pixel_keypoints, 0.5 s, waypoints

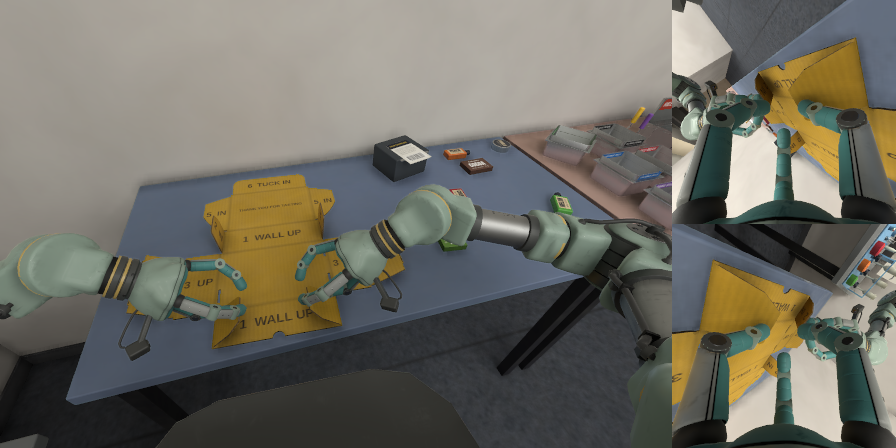R -47 113 534, -79 54 30, -59 -51 -63, 37, tips 0 -27 147, 23 13 146, -23 13 147. L -173 131 515, 79 33 52, -59 66 46, 37, tips 0 27 147, 23 -13 147, -23 -13 147. Base. Camera 521, 0 -73 -68

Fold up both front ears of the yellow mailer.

R507554506476617530449604533t500496501i500500501m500500500 L349591530403637539424611549t500504501i500501500m500501500 B500500500
